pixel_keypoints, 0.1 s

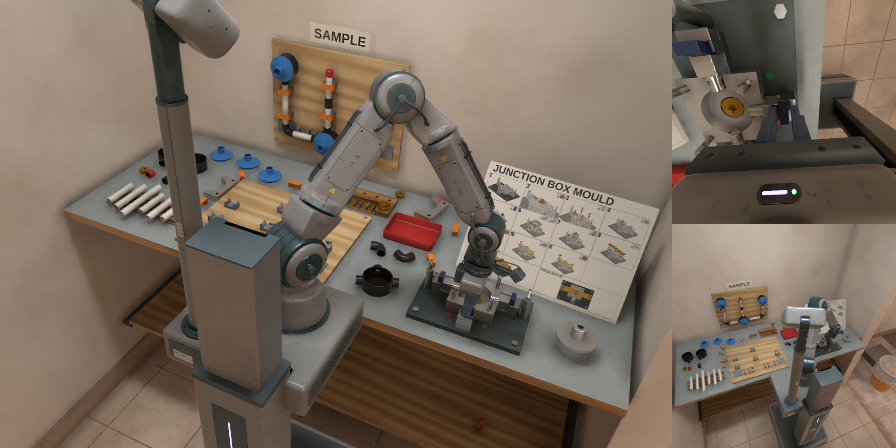R 312 199 1369, -5 81 58, -43 51 -75, 19. Base. Camera 1868, 4 -81 -58

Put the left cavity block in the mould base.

R640564498633614500628631496 B500500500
